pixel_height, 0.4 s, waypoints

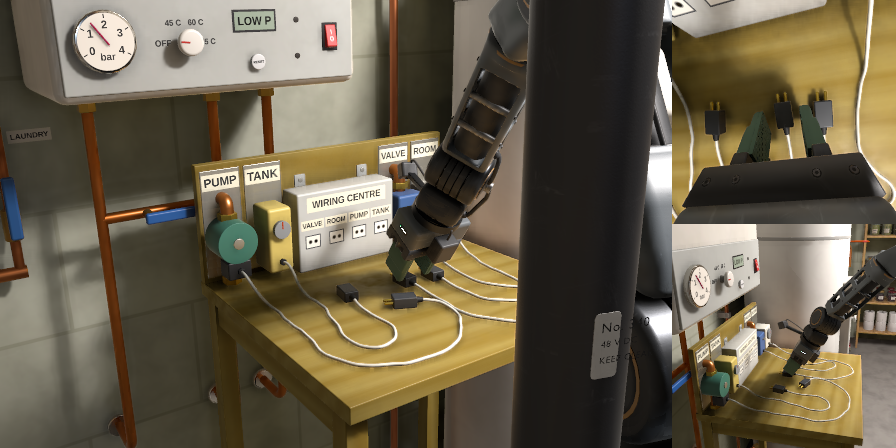R 100 346 915, -29 84 46, 85 0 52, 38. Camera 383, -1 30 96, 100 3 0

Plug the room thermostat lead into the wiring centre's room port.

R407269024500500500492
